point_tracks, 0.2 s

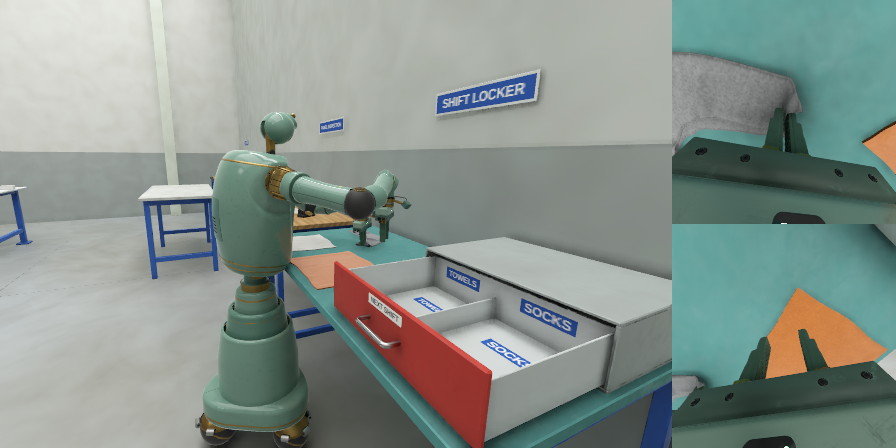R 184 50 1232, 0 98 21, -37 19 -91, 40. L 136 93 1613, 6 96 29, -55 28 -79, 5. Base. Camera 1265, 1 -98 -21
0: (384.2, 205.1, 1.207)
1: (385.0, 234.5, 1.260)
2: (381.2, 238.1, 1.205)
10: (361.2, 218.7, 1.579)
11: (361.0, 242.5, 1.603)
12: (363.4, 240.9, 1.623)
base: (0.000, 0.000, 0.000)

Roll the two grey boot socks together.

0: (384.2, 205.0, 1.207)
1: (384.9, 234.4, 1.260)
2: (381.2, 238.0, 1.205)
10: (359.8, 215.0, 1.578)
11: (360.4, 239.1, 1.596)
12: (362.3, 238.1, 1.612)
